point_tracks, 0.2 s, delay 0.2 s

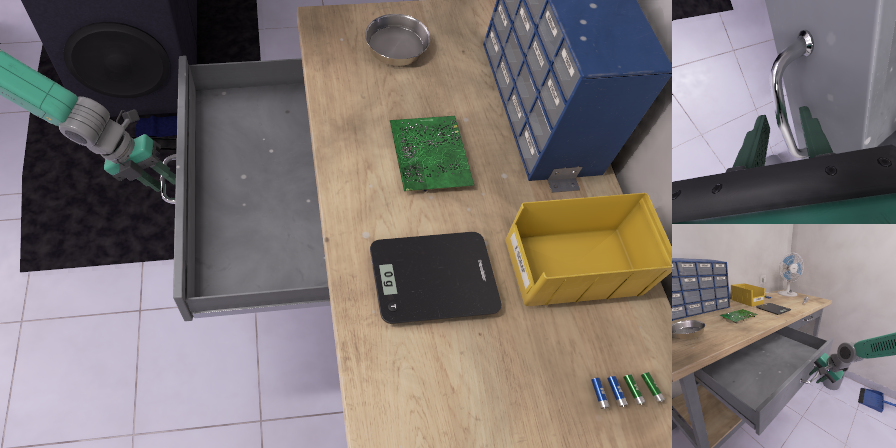R -382 -94 1358, 49 47 74, 87 -34 -36, 35. Base. Camera 1901, 3 -51 -86
0: (122.9, 150.4, 1.269)
1: (153.4, 185.1, 1.368)
2: (172.6, 176.1, 1.348)
base: (0.000, 0.000, 0.000)

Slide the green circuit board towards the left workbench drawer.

0: (114.1, 142.4, 1.248)
1: (145.2, 178.4, 1.347)
2: (164.9, 169.4, 1.327)
